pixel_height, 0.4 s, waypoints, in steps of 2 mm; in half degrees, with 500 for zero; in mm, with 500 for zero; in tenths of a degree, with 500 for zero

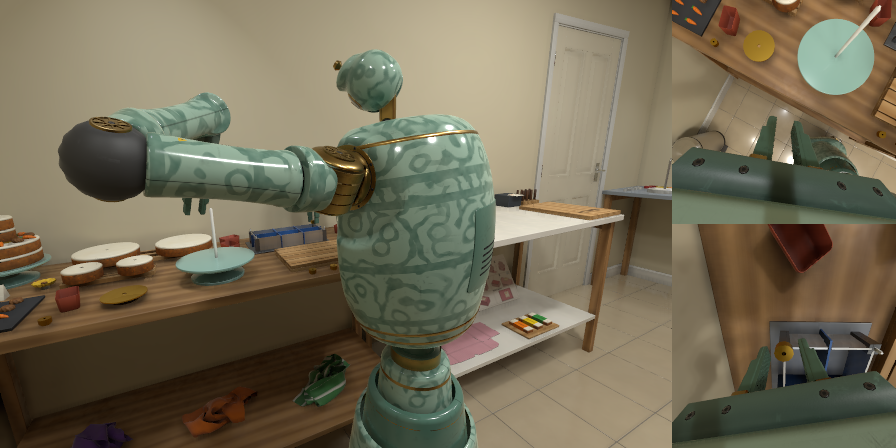R -112 299 1401, -1 100 -1, 63 0 -78, 40. L -322 115 696, -33 92 23, 75 10 66, 22. Base. Camera 1222, -1 22 97, 100 3 0

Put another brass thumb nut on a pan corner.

R312213476500445501500 L194207554 B500500500
